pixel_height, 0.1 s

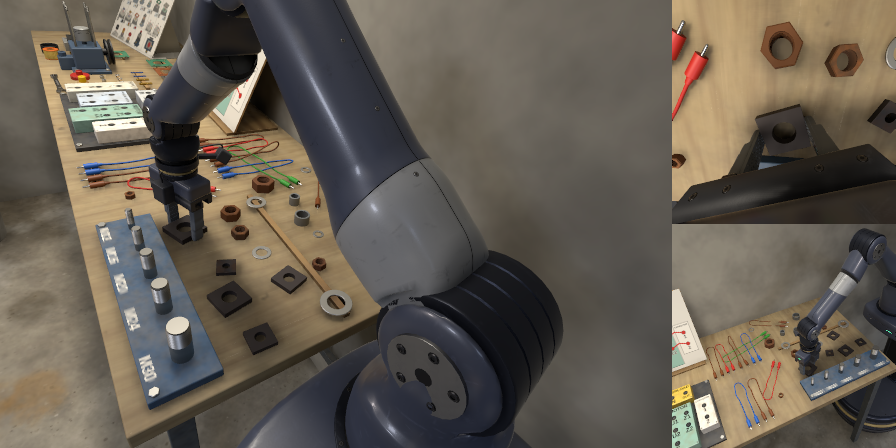R -230 469 571, 0 100 0, 83 1 -55, 59. Base. Camera 483, 9 59 80, 99 -15 0

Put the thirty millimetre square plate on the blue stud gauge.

R184223020500500500490 B500500500
